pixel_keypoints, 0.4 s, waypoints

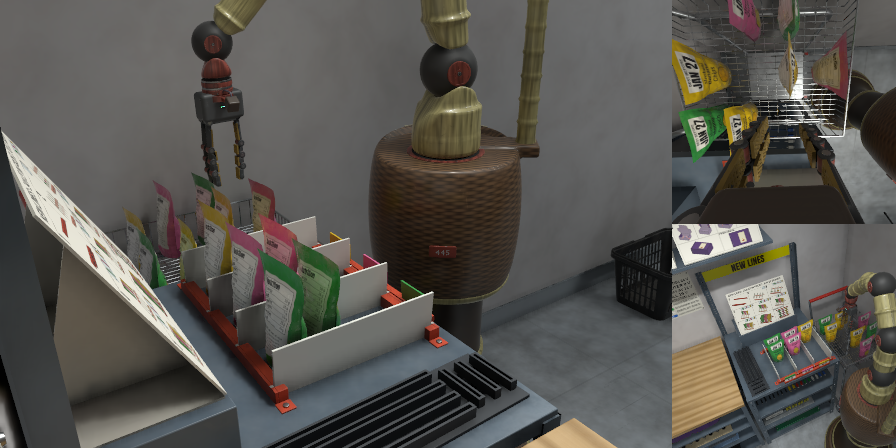R -239 -114 1388, 4 92 39, 84 -24 48, 46. Base. Camera 600, -3 -92 -40

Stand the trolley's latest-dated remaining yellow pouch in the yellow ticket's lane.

R379357570372434570396427566 B500500500
